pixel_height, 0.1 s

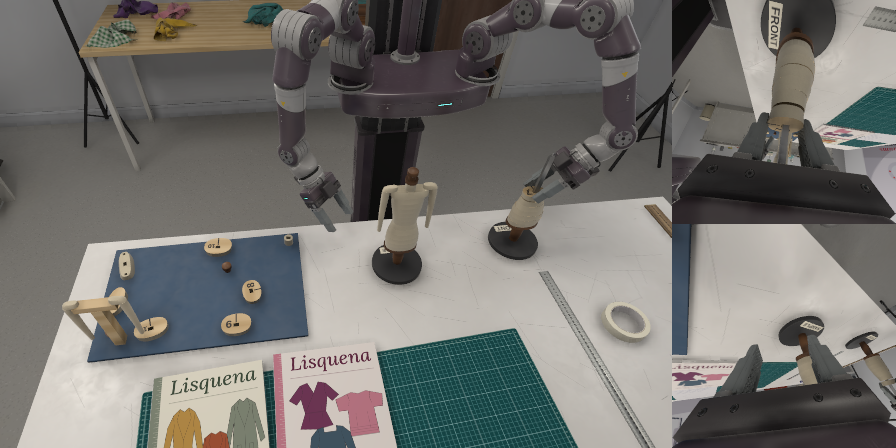R 15 849 809, 52 80 -29, 62 -11 78, 65. L 526 769 837, -67 74 -9, 13 0 -99, 43. Base. Camera 975, 1 73 68, 100 -1 0

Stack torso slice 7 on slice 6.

R315231112495518502500 L532191202500500500490 B500500500
